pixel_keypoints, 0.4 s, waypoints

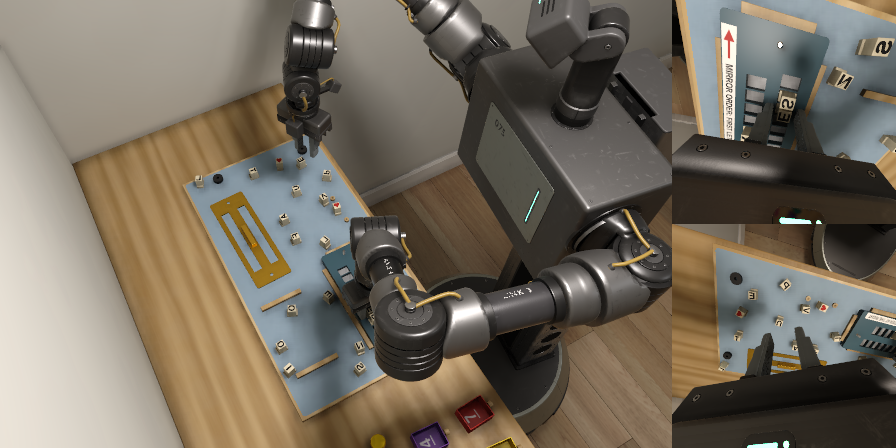R -66 -171 1386, 1 55 84, 82 47 -32, 31. L 72 179 1309, 1 54 84, -88 41 -25, 31. Base. Camera 2061, -1 -54 -84

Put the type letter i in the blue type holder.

R467328500461377500479392500 L534579482521627483542611484 B500500500
